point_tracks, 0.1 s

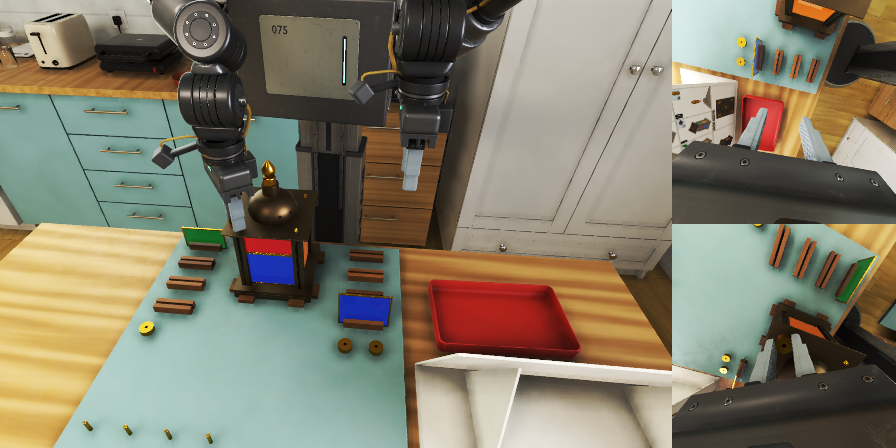R -172 -9 675, -1 78 63, -49 -55 67, 22. L 115 -80 621, -1 78 63, 10 -63 77, 46. Base. Camera 610, 1 -78 -63
0: (222.8, 155.4, 0.600)
1: (238.6, 224.4, 0.661)
2: (230.6, 211.0, 0.689)
10: (419.0, 97.4, 0.545)
11: (407.3, 161.5, 0.646)
12: (409.4, 183.4, 0.595)
base: (0.000, 0.000, 0.000)

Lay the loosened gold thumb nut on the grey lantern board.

0: (222.7, 155.0, 0.600)
1: (241.7, 220.6, 0.668)
2: (227.5, 214.0, 0.682)
10: (419.2, 97.3, 0.545)
11: (407.5, 161.4, 0.646)
12: (409.6, 183.3, 0.595)
